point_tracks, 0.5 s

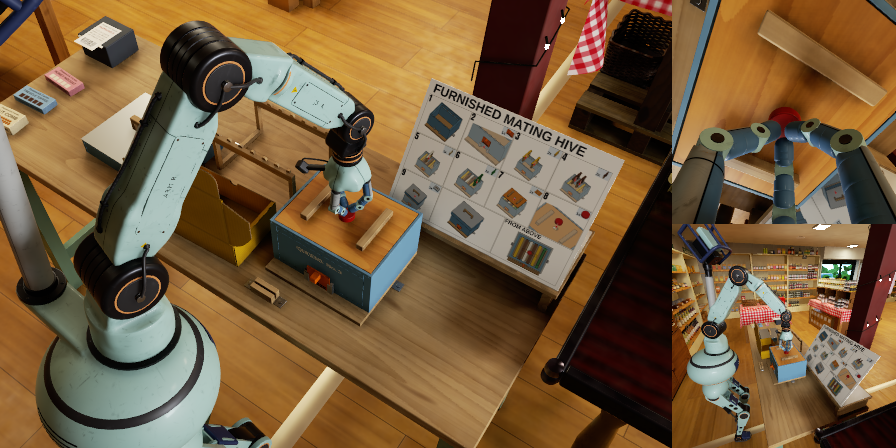R 23 -36 1448, 0 63 77, 57 -64 52, 5, tips 0 -12 145, 9 5 144, -9 5 144. Base. Camera 1284, 0 -63 -78
0: (346.2, 166.3, 1.355)
1: (342.4, 209.7, 1.442)
2: (349.0, 202.3, 1.455)
3: (0.000, -0.012, 0.145)
4: (0.009, 0.005, 0.144)
5: (-0.009, 0.005, 0.144)
base: (0.000, 0.000, 0.000)

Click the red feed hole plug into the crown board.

0: (346.1, 170.4, 1.365)
1: (341.4, 214.3, 1.449)
2: (349.8, 204.9, 1.466)
3: (0.000, -0.014, 0.146)
4: (0.012, 0.007, 0.147)
5: (-0.012, 0.007, 0.146)
